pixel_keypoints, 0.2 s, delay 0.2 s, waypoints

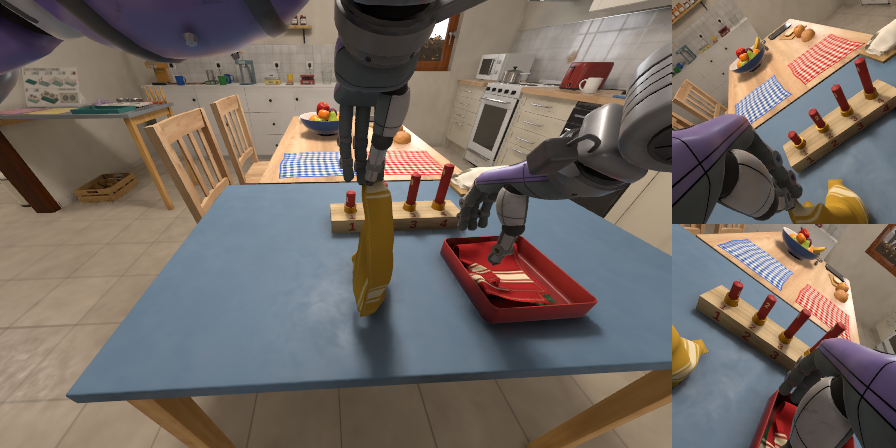R 214 20 344, 0 82 58, -5 -58 81, 60, tips 15 9 125, 21 84 126, 4 84 126, -12 85 122. L 43 -62 281, 0 81 59, 5 59 -81, 0, tips 13 -45 124, 24 -49 125, 4 -48 126, -13 -47 122. Base. Camera 336, 0 -82 -57

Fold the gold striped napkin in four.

R677402500659548495627495505t500500500i501500500m501499500r500500500 L546248495536436495533426496t503483494i495511495m501506497r500499500 B501500500
